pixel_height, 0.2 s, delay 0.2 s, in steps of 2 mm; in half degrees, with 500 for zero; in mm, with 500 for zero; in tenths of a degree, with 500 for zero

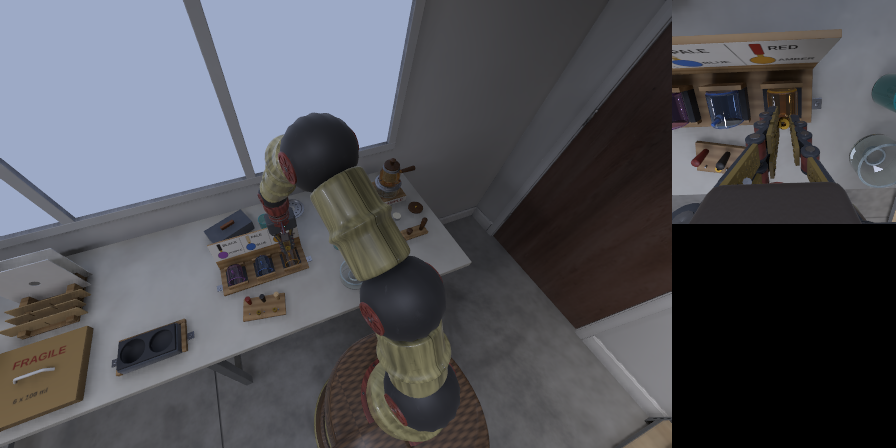R -174 838 526, 1 100 0, 93 0 36, 14. Base. Camera 1807, 0 80 60, 100 0 0

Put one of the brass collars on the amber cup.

R287246483500500500495 B500500500
